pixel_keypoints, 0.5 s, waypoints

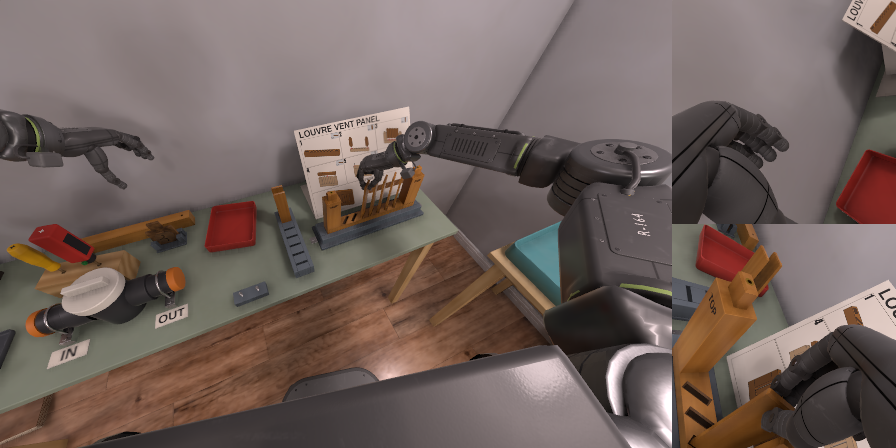R 90 -112 656, -8 60 80, -93 -34 16, 2, tips 13 31 104, 19 46 106, 5 45 105, -8 36 47, -18 35 43. L -411 -112 456, 5 47 88, -26 86 -45, 66, tips 12 0 104, 18 -78 106, 3 -79 105, -11 -79 102, -23 -80 90. Base. Head -10 52. Camera 1432, 0 -61 -79

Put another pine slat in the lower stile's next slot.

R539389502535444500524439503t500494500i501506500m500506500r500500503l500498502 L235338501286439504311395498t500501501i500500500m500499500r500500500l500500500 B500500500
